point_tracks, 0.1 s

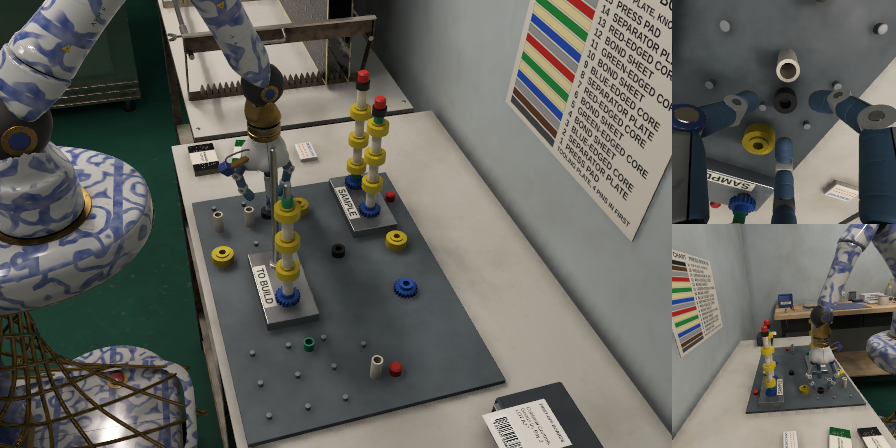R -135 -52 1324, -4 74 67, -25 -66 71, 50, tips 0 -33 147, 28 16 147, -29 17 146. Base. Camera 913, 4 -74 -67
0: (263.7, 146.0, 1.243)
1: (268.8, 207.8, 1.299)
2: (262.3, 185.2, 1.348)
3: (0.000, -0.033, 0.147)
4: (0.028, 0.016, 0.147)
5: (-0.029, 0.017, 0.146)
base: (0.000, 0.000, 0.000)

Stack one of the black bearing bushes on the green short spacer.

0: (264.1, 148.1, 1.247)
1: (268.7, 208.0, 1.306)
2: (263.1, 188.4, 1.349)
3: (0.000, -0.027, 0.147)
4: (0.023, 0.013, 0.147)
5: (-0.025, 0.015, 0.146)
